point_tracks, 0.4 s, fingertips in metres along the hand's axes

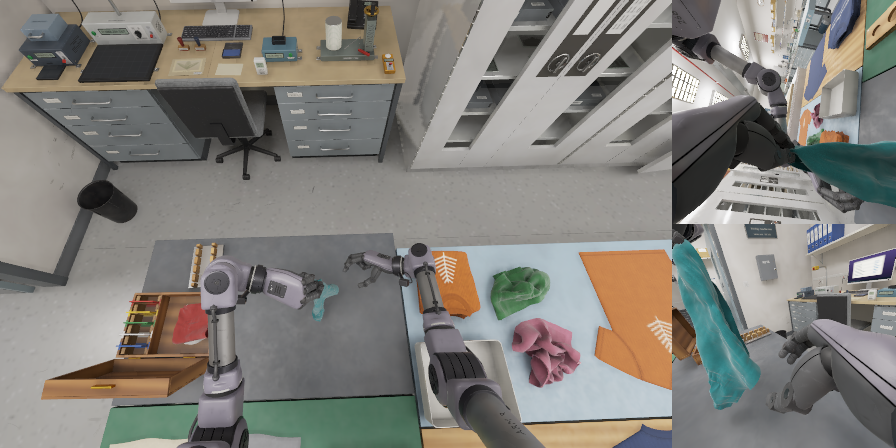R 60 174 863, -66 63 42, -65 -75 11, 55, tips 15 12 124, 24 82 126, 5 82 126, -11 40 66, -27 38 59. L -50 161 662, 66 -4 75, -68 -45 58, 0, tips 15 -38 125, 21 -50 126, 5 -49 126, -12 -43 56, -28 -40 51. Base. Camera 1819, 0 -41 -91
0: (379.4, 254.5, 0.812)
1: (360.5, 284.0, 0.859)
2: (345.8, 266.6, 0.867)
3 thumb: (0.015, 0.012, 0.124)
4 index: (0.024, 0.082, 0.126)
5 middle: (0.005, 0.082, 0.126)
6 ring: (-0.011, 0.040, 0.066)
7 little: (-0.027, 0.038, 0.059)
10: (276.5, 298.2, 0.572)
11: (313.1, 283.7, 0.668)
12: (318.1, 288.3, 0.656)
13 thumb: (0.015, -0.038, 0.125)
14 index: (0.021, -0.050, 0.126)
15 middle: (0.005, -0.049, 0.126)
16 ring: (-0.012, -0.043, 0.056)
17 little: (-0.028, -0.040, 0.051)
base: (0.000, 0.000, 0.000)

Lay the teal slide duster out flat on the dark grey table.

0: (377.4, 262.4, 0.813)
1: (355.9, 290.8, 0.856)
2: (342.4, 270.2, 0.869)
3 thumb: (0.015, 0.009, 0.124)
4 index: (0.024, 0.084, 0.126)
5 middle: (0.005, 0.085, 0.126)
6 ring: (-0.011, 0.040, 0.065)
10: (276.5, 298.2, 0.572)
11: (313.1, 283.7, 0.668)
12: (318.1, 288.4, 0.656)
13 thumb: (0.018, -0.065, 0.114)
14 index: (0.020, -0.036, 0.119)
15 middle: (0.005, -0.037, 0.118)
16 ring: (-0.012, -0.042, 0.056)
